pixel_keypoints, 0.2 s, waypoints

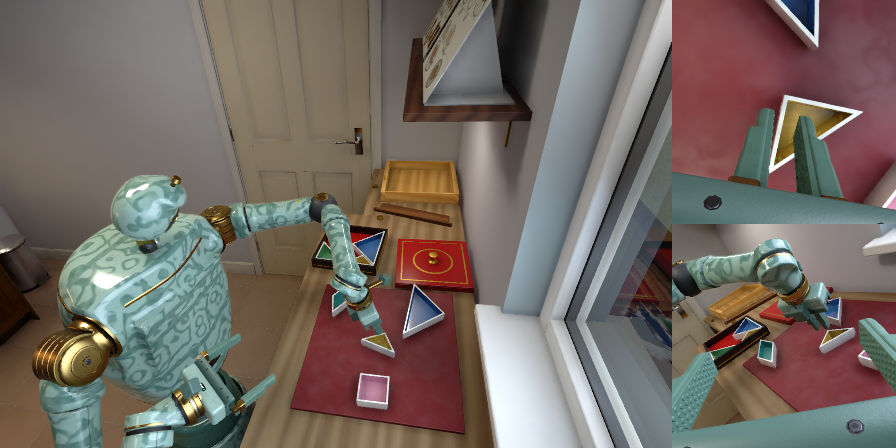R -173 278 768, 71 -38 60, 69 52 -50, 110. L 115 286 1049, 40 71 58, 25 52 -81, 17. Base. Camera 903, -7 -83 -56

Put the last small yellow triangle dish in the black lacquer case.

R361757500 L524622510 B500500500
